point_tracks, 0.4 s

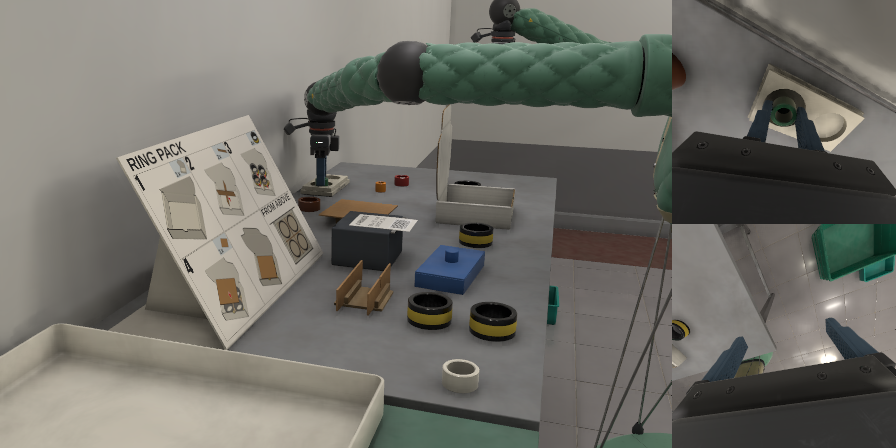R 486 -416 2068, -1 96 29, 41 -26 87, 110. L -38 -117 1810, -1 96 29, 8 -29 95, 33. Base. Camera 457, 1 -96 -29
0: (501.3, 41.4, 2.033)
1: (493.6, 85.1, 2.011)
2: (502.7, 81.2, 2.124)
10: (320.6, 132.2, 1.775)
11: (321.4, 175.7, 1.835)
12: (319.4, 180.4, 1.785)
base: (0.000, 0.000, 0.000)

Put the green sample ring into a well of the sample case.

0: (501.3, 41.5, 2.033)
1: (493.5, 85.1, 2.011)
2: (502.7, 81.2, 2.124)
10: (320.6, 132.2, 1.775)
11: (321.7, 175.1, 1.842)
12: (319.1, 181.1, 1.778)
